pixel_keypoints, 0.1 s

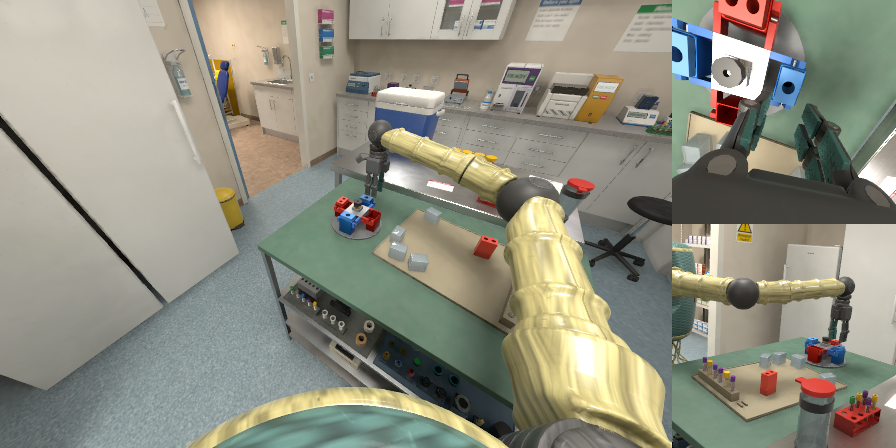R 160 -147 947, 1 77 64, 57 -53 63, 43. Base. Head -12 40. Camera 640, 0 -77 -64

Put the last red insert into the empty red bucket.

R548410483541455484547445485 B500500500 E500500
